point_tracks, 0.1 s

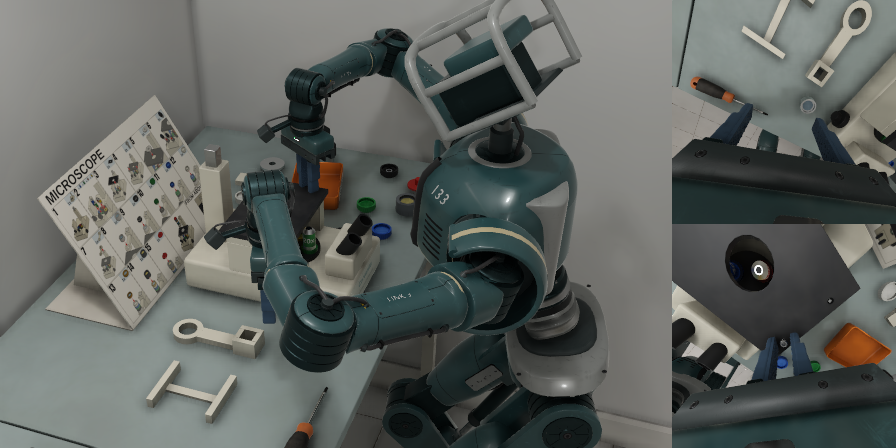R -54 -81 1868, 1 83 56, -63 -43 65, 19. L -106 122 1564, 1 83 56, 3 -56 83, 84. Base. Camera 1161, -1 -82 -56
0: (305.9, 128.2, 1.800)
1: (313.8, 186.0, 1.855)
2: (301.8, 178.0, 1.881)
10: (267.2, 237.3, 1.496)
11: (273.3, 277.6, 1.606)
12: (267.9, 317.3, 1.521)
base: (0.000, 0.000, 0.000)

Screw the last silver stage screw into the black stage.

0: (305.9, 128.2, 1.800)
1: (314.0, 186.0, 1.855)
2: (301.7, 178.1, 1.880)
10: (267.2, 237.4, 1.496)
11: (273.3, 277.7, 1.606)
12: (267.9, 317.3, 1.521)
